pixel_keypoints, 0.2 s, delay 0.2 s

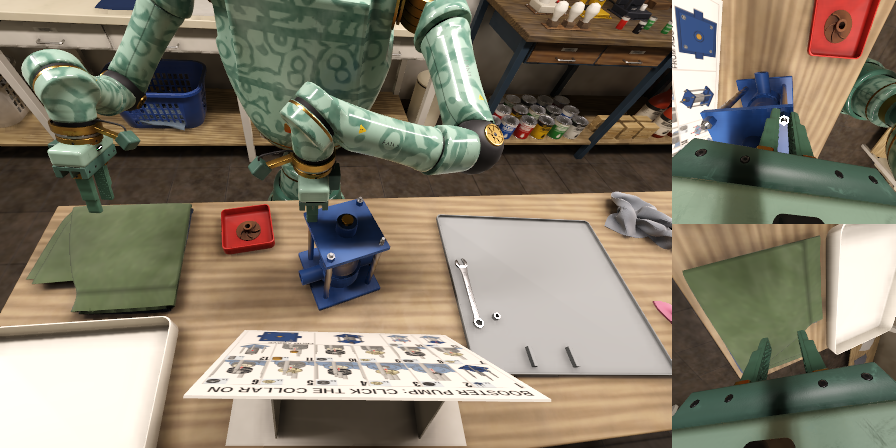R -451 -46 595, -15 82 56, 14 57 -81, 38. L -46 -24 595, -8 58 81, -8 -81 58, 13. Base. Camera 660, 8 -59 -81

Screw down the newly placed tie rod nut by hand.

R246372500 L476413503475465511475497493 B500500500
